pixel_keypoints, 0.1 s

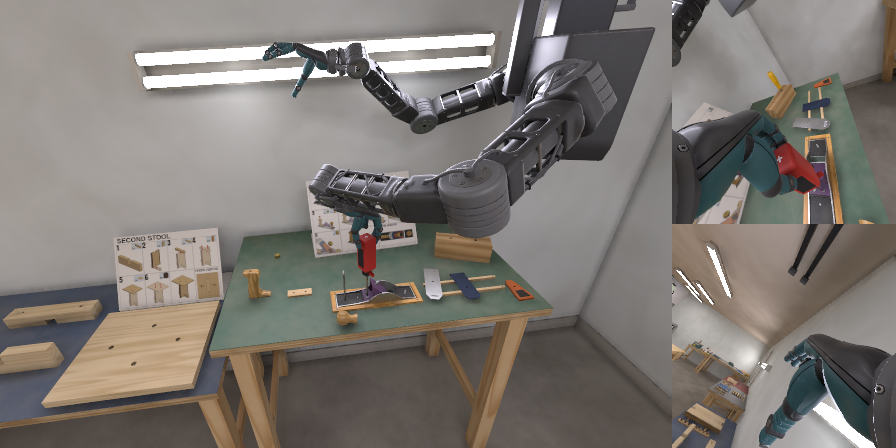R -154 -418 859, -78 59 20, -61 -66 -44, 96, tips 15 -12 123, 21 106 124, 4 106 125, -13 107 122. L 87 50 866, 7 89 44, -83 30 -48, 35, tips 13 -20 124, 23 -71 125, 5 -71 125, -10 -43 56. Base. Camera 680, -5 -88 -47

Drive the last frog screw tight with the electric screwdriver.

R477233500t500500500i500500500m500500500r500500500 L529469501524530505535523497t505460485i498521493m500518493r500500500
